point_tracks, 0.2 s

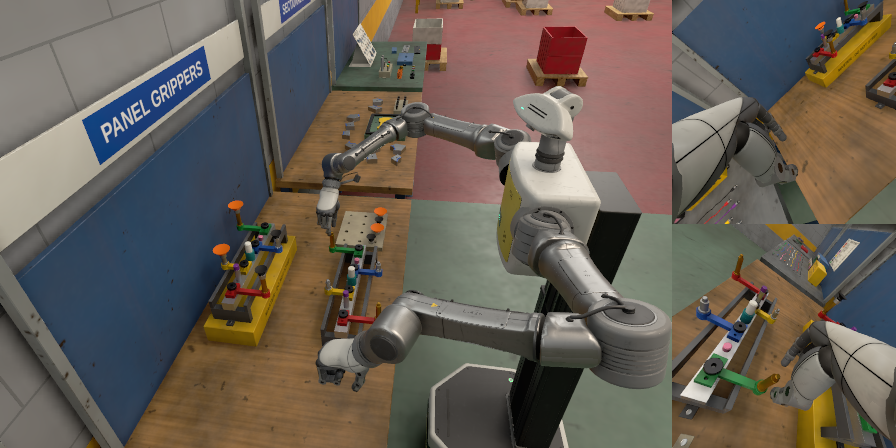R -16 16 1607, 5 81 58, -34 56 -75, 23, tips 14 23 134, 16 77 135, 7 47 80, -11 44 71. L 13 325 919, 5 81 58, 92 18 -34, 26, tips 14 -21 134, 16 -80 136, 7 -47 80, -11 -44 71. Base. Camera 1134, -5 -81 -58
0: (328.6, 199.5, 1.537)
1: (332.6, 223.9, 1.623)
2: (328.4, 230.7, 1.591)
3: (0.014, 0.023, 0.134)
4: (0.016, 0.077, 0.135)
5: (0.007, 0.047, 0.080)
6: (-0.011, 0.044, 0.071)
10: (338.8, 341.4, 0.849)
11: (351.8, 382.5, 0.912)
12: (331.2, 375.8, 0.927)
13: (0.014, -0.021, 0.134)
14: (0.016, -0.080, 0.136)
15: (0.007, -0.047, 0.080)
16: (-0.011, -0.044, 0.071)
base: (0.000, 0.000, 0.000)

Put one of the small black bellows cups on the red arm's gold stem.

0: (333.2, 193.3, 1.545)
1: (337.6, 217.2, 1.635)
2: (332.1, 225.3, 1.596)
3: (0.013, 0.015, 0.134)
4: (0.017, 0.084, 0.135)
10: (338.9, 341.4, 0.849)
11: (351.9, 382.5, 0.912)
12: (331.3, 375.8, 0.927)
